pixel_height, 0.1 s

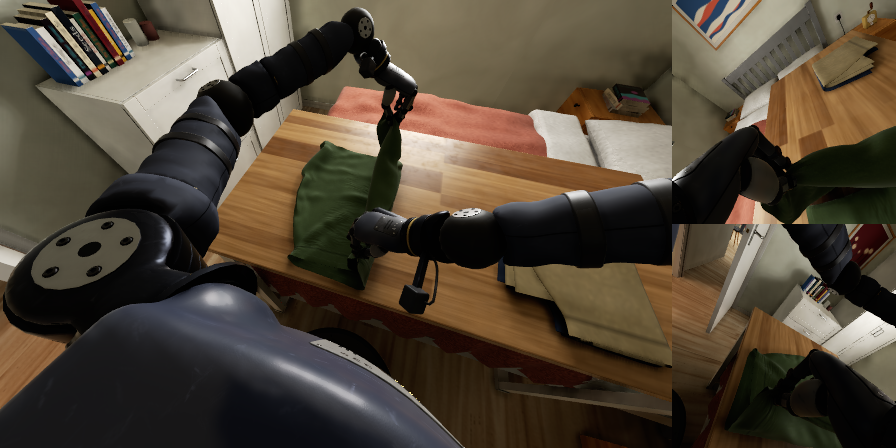R 52 419 200, -12 99 9, -80 -15 58, 0, tips 16 41 126, 22 52 126, 8 52 126, -12 47 121, -28 49 109. L 164 359 561, 10 100 -1, -99 10 3, 0, tips 16 -33 125, 22 -48 125, 3 -47 125, -13 -47 121, -28 -49 109. Base. Head 31 57. Camera 556, 0 84 54, 100 0 0

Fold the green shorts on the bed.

R364252137500503500500t505543475i497474487m496487493r500500500l500500500 L403121197500503500499t505458479i496522489m503511493r500500500l500499500 B500500511
